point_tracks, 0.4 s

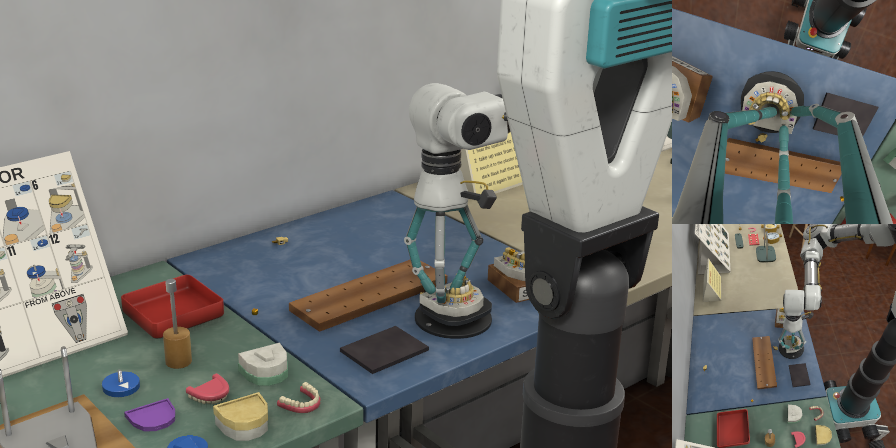R 167 105 1710, 4 93 37, -93 17 -33, 27, tips 0 -20 199, 18 10 199, -17 10 199. Base. Camera 869, -1 -91 -42
0: (440.7, 218.6, 1.666)
1: (454.2, 286.5, 1.718)
2: (427.8, 292.1, 1.702)
3: (0.000, -0.020, 0.199)
4: (0.018, 0.010, 0.199)
5: (-0.017, 0.010, 0.199)
base: (0.000, 0.000, 0.000)

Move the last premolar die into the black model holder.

0: (441.0, 210.3, 1.660)
1: (450.7, 279.4, 1.710)
2: (432.0, 283.4, 1.699)
3: (0.000, -0.013, 0.197)
4: (0.009, 0.005, 0.197)
5: (-0.009, 0.005, 0.197)
